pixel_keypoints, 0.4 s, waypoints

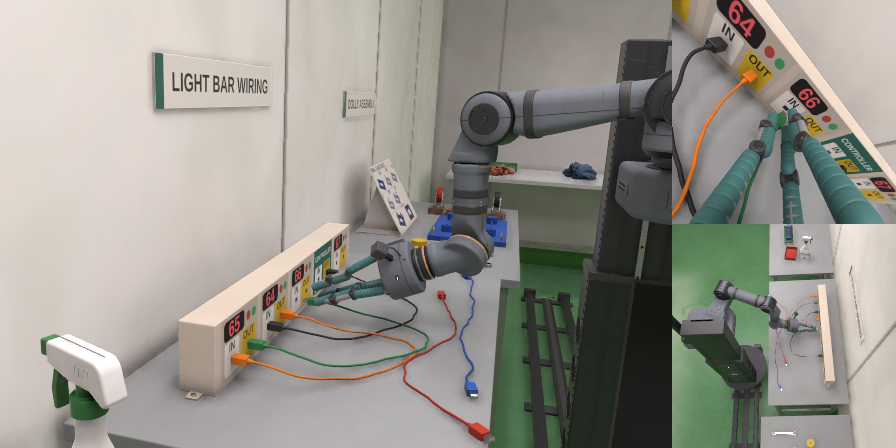R -28 137 1193, -90 30 32, -35 -93 -9, 20. Base. Camera 442, 4 -98 -21

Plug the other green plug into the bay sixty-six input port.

R534578503480613502475592503 B500500500
